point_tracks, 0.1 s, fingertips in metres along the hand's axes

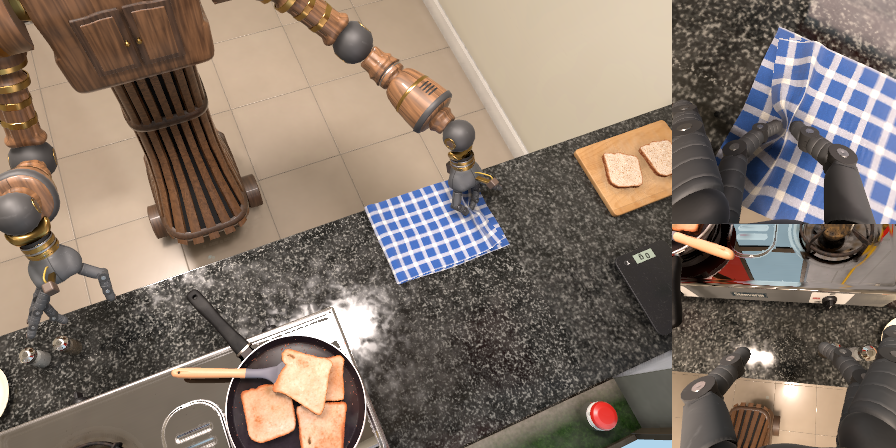R -506 165 1038, 24 78 57, -86 44 -24, 80, tips 0 -49 145, 23 103 129, 0 48 147, -23 103 129. L 357 -46 1381, 27 71 65, -74 59 -33, 7, tips 0 16 145, 23 -98 133, 0 -9 147, -23 -102 130. Camera 1257, 7 -37 -93
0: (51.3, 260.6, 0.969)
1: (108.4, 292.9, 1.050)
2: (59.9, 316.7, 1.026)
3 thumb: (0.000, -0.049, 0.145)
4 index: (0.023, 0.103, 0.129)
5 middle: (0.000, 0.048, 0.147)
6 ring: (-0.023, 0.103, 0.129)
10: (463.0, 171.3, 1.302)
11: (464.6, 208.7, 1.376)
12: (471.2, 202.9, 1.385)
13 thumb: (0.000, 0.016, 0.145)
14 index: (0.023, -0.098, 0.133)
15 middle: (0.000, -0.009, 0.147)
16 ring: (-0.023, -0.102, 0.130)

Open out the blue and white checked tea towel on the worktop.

0: (50.4, 259.7, 0.970)
1: (107.6, 292.1, 1.050)
2: (58.8, 315.8, 1.026)
3 thumb: (0.000, -0.050, 0.145)
4 index: (0.023, 0.104, 0.129)
6 ring: (-0.023, 0.104, 0.129)
10: (462.7, 171.1, 1.302)
11: (465.2, 207.8, 1.377)
12: (470.1, 203.5, 1.384)
13 thumb: (0.000, 0.010, 0.144)
14 index: (0.023, -0.103, 0.128)
15 middle: (0.000, -0.002, 0.146)
16 ring: (-0.023, -0.103, 0.129)
